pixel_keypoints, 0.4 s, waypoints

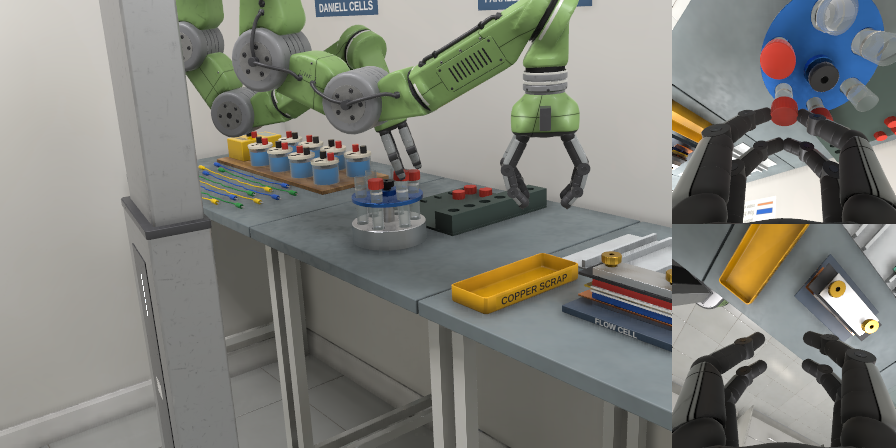R 301 -42 1100, 7 95 29, 97 0 -25, 42, tips 19 -28 146, 18 29 146, -18 29 147, -18 -29 147. L 147 -114 1534, 39 89 25, 5 -30 95, 25, tips 18 20 146, 18 -20 146, -18 -6 142, -18 6 141. Base. Camera 508, -8 -95 -29

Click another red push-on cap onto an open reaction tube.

R706332500683456501730455500t500501500i500500500m500500500r500500500 L542340502571414496572420505t500484494i500524491m500506497r500494497 B500500500
